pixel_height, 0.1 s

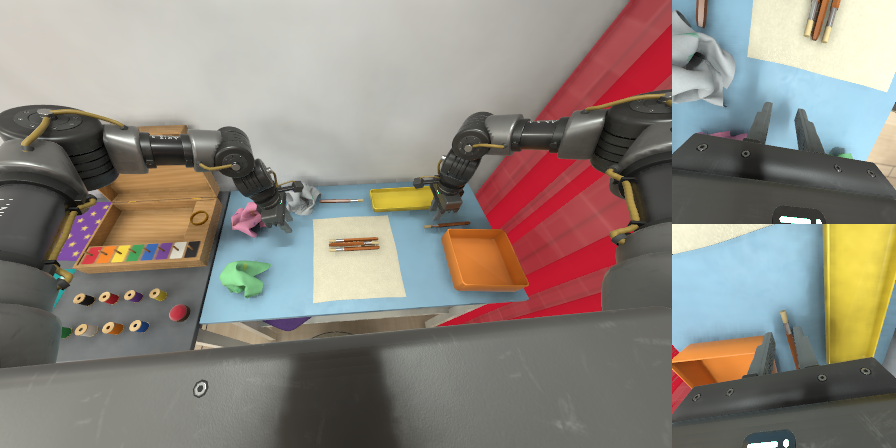R 324 596 430, 6 100 0, -8 1 100, 27. L -149 588 381, 22 97 1, 6 0 -100, 33. Base. Head -5 57. Camera 688, 0 84 54, 100 0 0

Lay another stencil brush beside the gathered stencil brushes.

R446211091501498495500 L287223101 B500500500 E501500
